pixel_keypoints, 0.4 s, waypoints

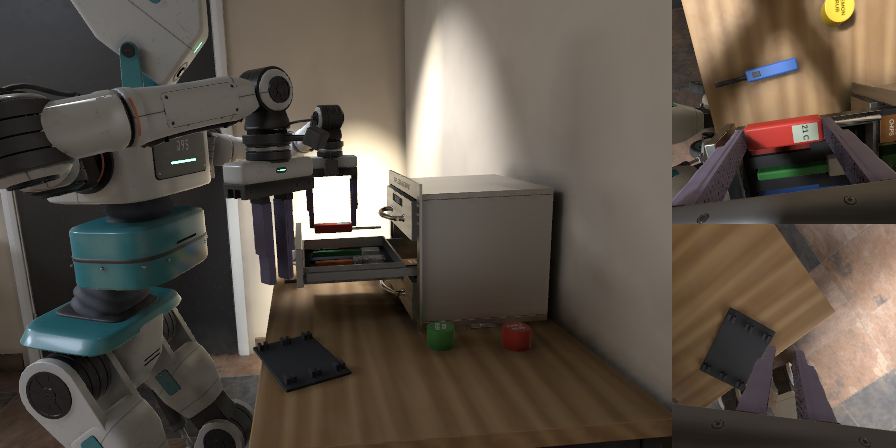R -87 72 717, 4 98 20, -67 17 -72, 22. L -8 -5 1238, 4 98 21, 100 -6 7, 94. Base. Camera 417, -4 -98 -20

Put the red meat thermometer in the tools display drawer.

R435450500 L491442470513513469472516470 B500500500
